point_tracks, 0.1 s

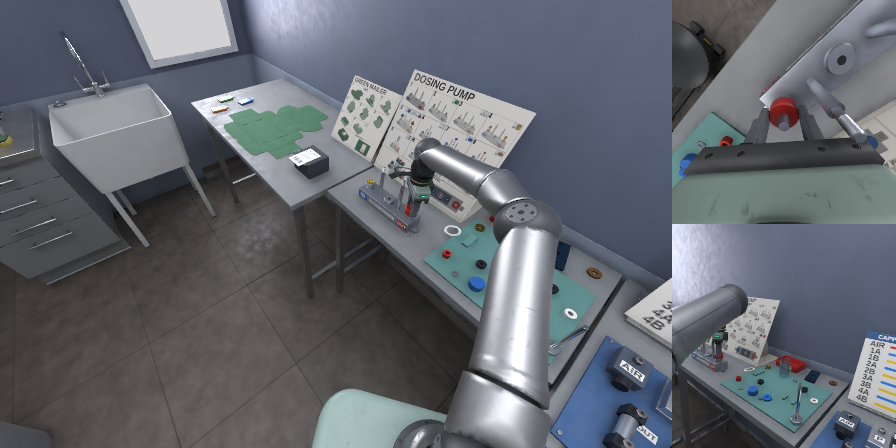R 260 -54 930, 0 67 74, -2 -74 67, 41. Base. Camera 729, 0 -67 -74
0: (418.9, 179.8, 0.841)
1: (412.7, 213.8, 0.909)
2: (409.1, 201.3, 0.950)
base: (0.000, 0.000, 0.000)

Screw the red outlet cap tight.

0: (418.9, 179.9, 0.841)
1: (409.1, 212.8, 0.912)
2: (412.6, 202.3, 0.947)
